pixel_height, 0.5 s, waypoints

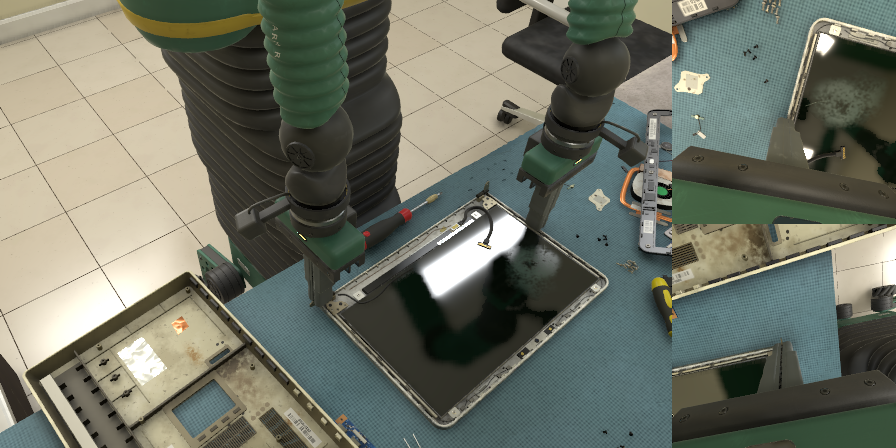R -15 629 453, 0 100 0, -64 0 77, 0. L 302 640 597, 0 100 0, -77 0 -64, 0. Camera 659, 1 74 67, 100 -1 0

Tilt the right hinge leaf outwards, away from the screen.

R318291030488500491500 L535220014500500500501
